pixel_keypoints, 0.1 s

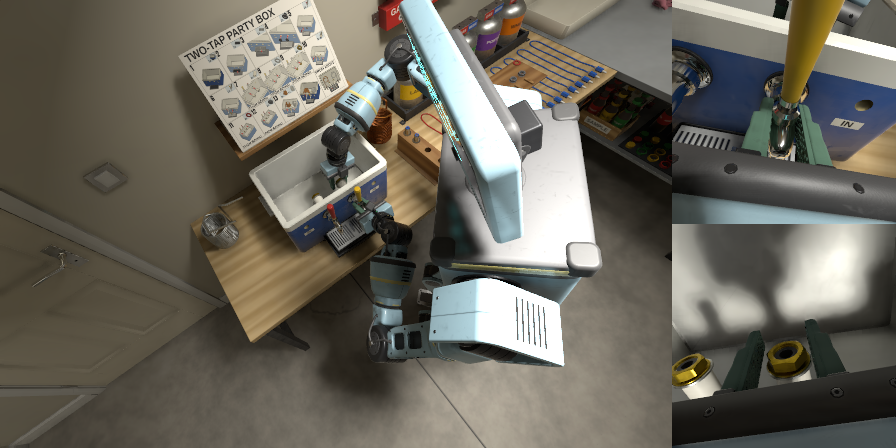R 10 -152 1145, 5 52 85, 84 -48 24, 42. L 81 -69 1069, -47 -47 75, 82 -55 16, 23. Base. Camera 1079, -16 -46 -87

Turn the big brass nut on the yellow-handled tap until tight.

R508399512495441492508435505 L542493500524466498520471502 B500500500
